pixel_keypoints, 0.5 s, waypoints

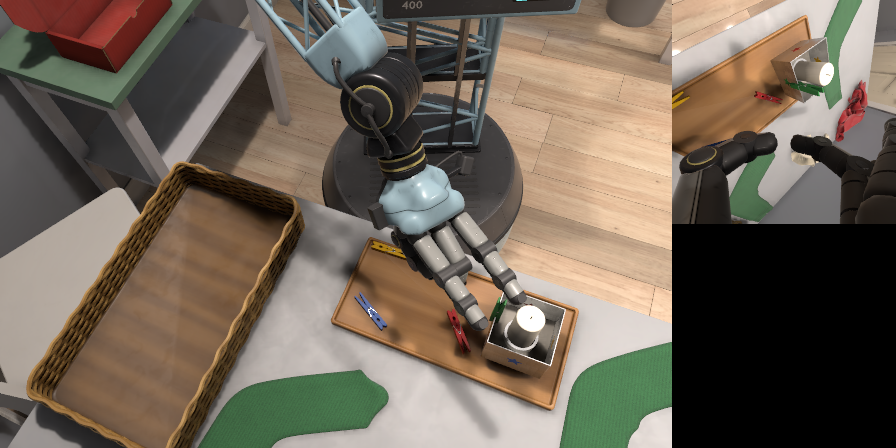R 145 78 800, 32 84 44, 44 27 -86, 15, tips 0 -20 158, 30 125 157, 0 18 160, -30 124 157. Camera 889, -9 -49 -87

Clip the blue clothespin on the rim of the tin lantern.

R541492521574570530578595527t500500500m500500500r500499500
